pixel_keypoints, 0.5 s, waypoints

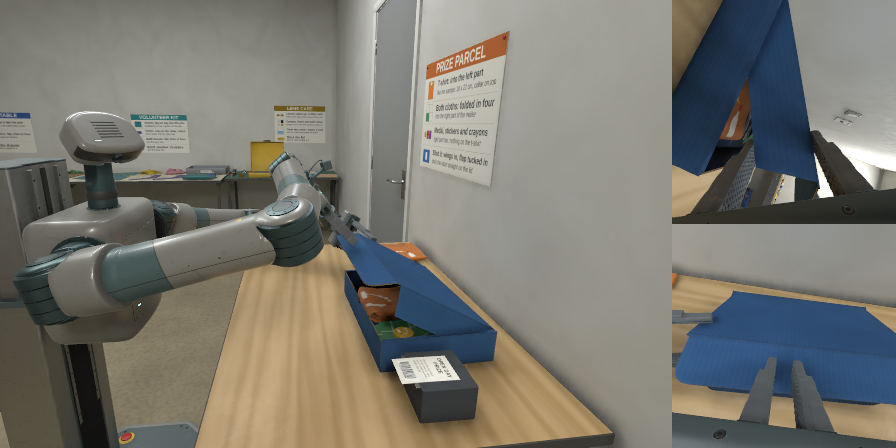R 43 40 1016, 66 70 28, 14 26 -96, 21. L 96 80 1190, 48 42 -77, 49 -86 -16, 71. Base. Camera 1302, 1 -97 -26

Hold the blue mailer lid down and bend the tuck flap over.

R473475496500518496503525496 L500511496525521497512552496 B532500500
